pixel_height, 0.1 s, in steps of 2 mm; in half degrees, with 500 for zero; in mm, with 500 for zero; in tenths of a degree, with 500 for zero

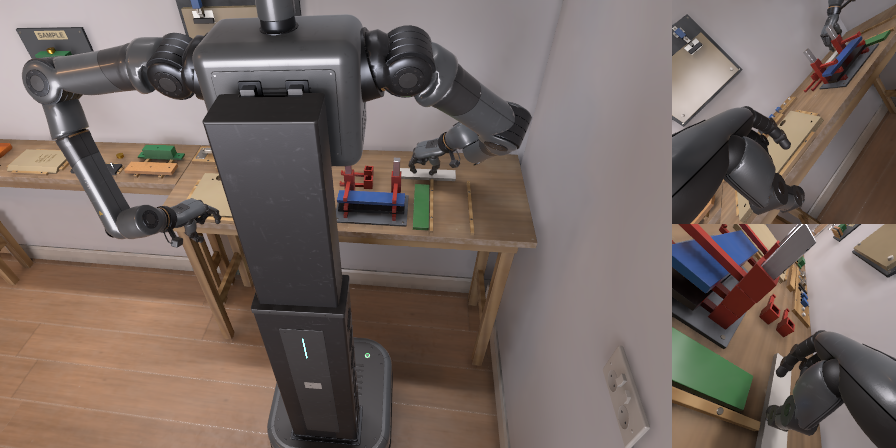R 225 914 1210, 1 96 26, -93 -9 37, 23, tips 17 19 123, 26 73 125, 6 44 75, -13 40 66. L -416 829 891, 11 95 29, -51 30 -81, 32, tips 17 -13 123, 26 -79 125, 6 -44 75, -13 -40 67. Base. Camera 1772, -5 68 73, 100 7 0

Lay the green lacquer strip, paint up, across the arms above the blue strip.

R422171425500501500487t500509500i499492500m500500499r500500500 L206227471t500500500i500500500m500500500r500500499 B500500500
